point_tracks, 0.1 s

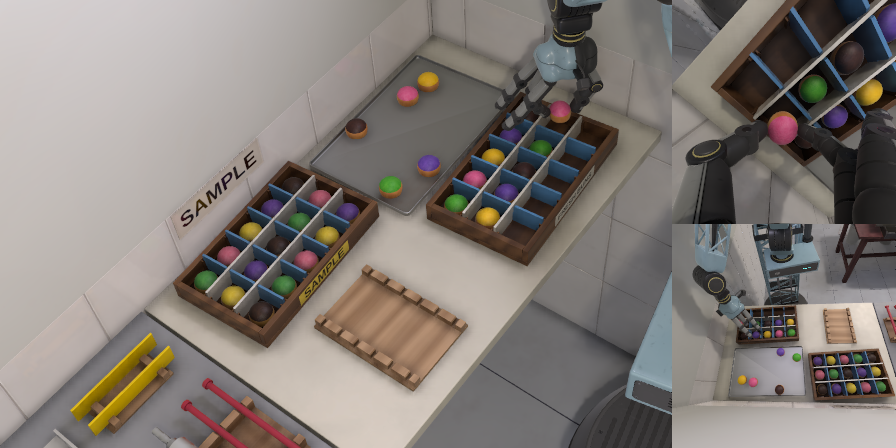R 445 -235 1962, 8 64 77, -99 16 -3, 38, tips 0 -34 175, 30 112 168, 0 28 178, -30 111 168. Base. Camera 1508, -13 -63 -77
0: (564.6, 59.0, 1.870)
1: (573.0, 102.8, 1.963)
2: (544.4, 107.3, 1.961)
3: (0.000, -0.034, 0.175)
4: (0.030, 0.112, 0.168)
5: (0.000, 0.028, 0.178)
6: (-0.030, 0.111, 0.168)
base: (0.000, 0.000, 0.000)

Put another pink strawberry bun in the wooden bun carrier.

0: (563.7, 64.3, 1.880)
1: (572.4, 107.5, 1.973)
2: (543.3, 112.2, 1.971)
3: (0.000, -0.035, 0.175)
4: (0.030, 0.113, 0.167)
5: (0.000, 0.029, 0.178)
6: (-0.030, 0.112, 0.167)
